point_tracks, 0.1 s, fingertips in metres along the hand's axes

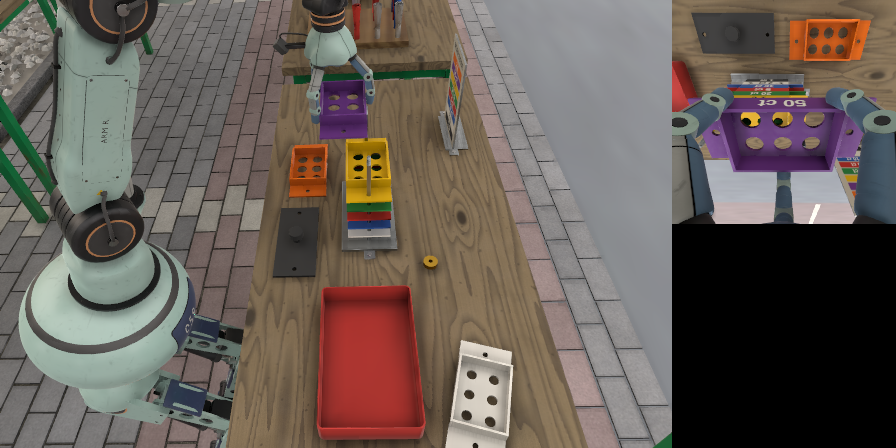R -5 -248 968, 6 68 73, 51 -65 57, 111, tips 0 -65 148, 52 25 148, -60 34 147. Base. Camera 823, -5 -68 -73
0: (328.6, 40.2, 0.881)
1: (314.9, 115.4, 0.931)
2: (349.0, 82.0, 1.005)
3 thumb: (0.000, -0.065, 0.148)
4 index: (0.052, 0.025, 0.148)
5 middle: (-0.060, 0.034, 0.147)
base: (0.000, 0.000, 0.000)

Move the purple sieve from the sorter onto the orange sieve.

0: (314.6, 46.1, 0.924)
1: (304.3, 115.6, 0.979)
2: (334.0, 87.0, 1.045)
3 thumb: (0.000, -0.059, 0.149)
4 index: (0.040, 0.026, 0.148)
5 middle: (-0.041, 0.023, 0.148)
